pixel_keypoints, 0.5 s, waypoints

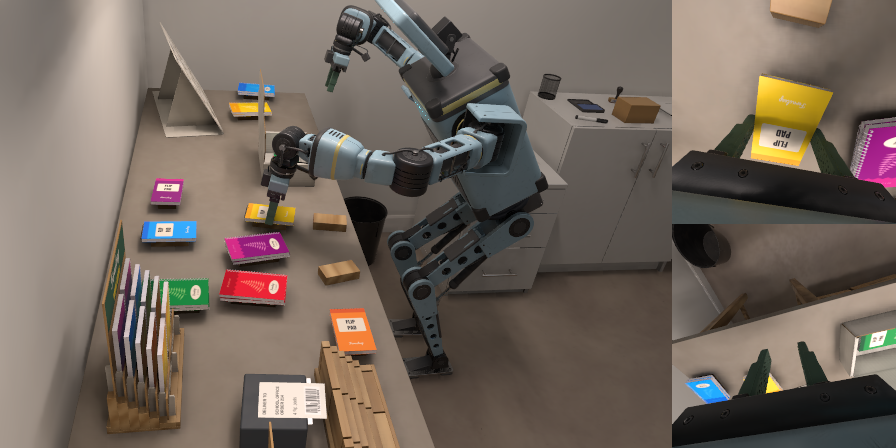R -21 -472 2055, -32 82 47, 14 54 -83, 38. L -172 -33 1601, -27 82 51, -2 52 -85, 75. Base. Camera 882, 10 -84 -53

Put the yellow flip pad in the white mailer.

R504243500492289500494297500 L446409490434479493437455488 B500500500
